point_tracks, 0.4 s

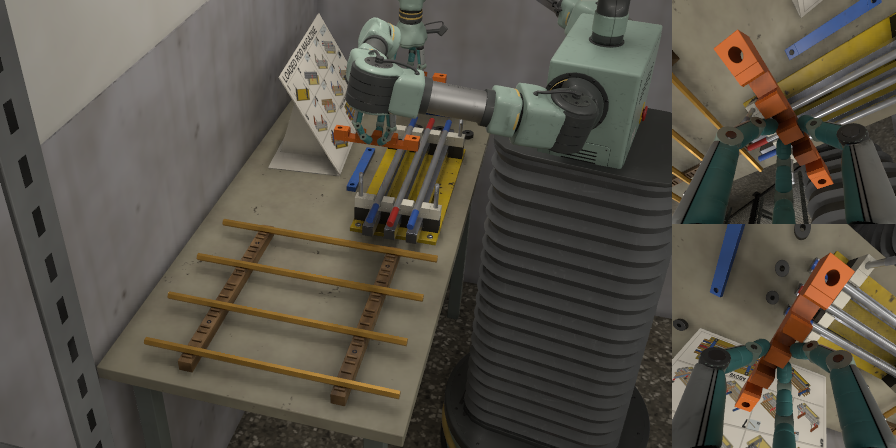R 187 -392 2147, 0 81 58, -29 56 -78, 22, tips 0 -26 147, 15 8 146, -12 8 146. L 92 -200 1881, 0 82 58, 28 -55 78, 23, tips 0 26 147, 14 -8 147, -13 -8 146. Base. Camera 1119, 0 -81 -58
0: (408.7, 30.3, 2.077)
1: (408.0, 70.4, 2.163)
2: (404.4, 77.1, 2.130)
3: (0.000, -0.026, 0.147)
4: (0.015, 0.008, 0.146)
5: (-0.012, 0.008, 0.146)
10: (376.7, 88.5, 1.811)
11: (377.4, 131.6, 1.898)
12: (372.8, 140.4, 1.864)
13: (0.000, 0.026, 0.147)
14: (0.014, -0.008, 0.147)
15: (-0.013, -0.008, 0.146)
base: (0.000, 0.000, 0.000)

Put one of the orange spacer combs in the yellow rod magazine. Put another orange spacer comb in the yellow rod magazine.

0: (409.6, 30.0, 2.068)
1: (408.1, 71.3, 2.150)
2: (405.8, 75.8, 2.128)
3: (0.000, -0.016, 0.143)
4: (0.007, 0.001, 0.142)
5: (-0.005, -0.001, 0.141)
10: (377.7, 89.3, 1.804)
11: (377.3, 133.9, 1.885)
12: (374.4, 139.6, 1.864)
13: (0.000, 0.015, 0.143)
14: (0.006, 0.001, 0.142)
15: (-0.006, 0.000, 0.142)
base: (-0.073, 0.053, -0.002)
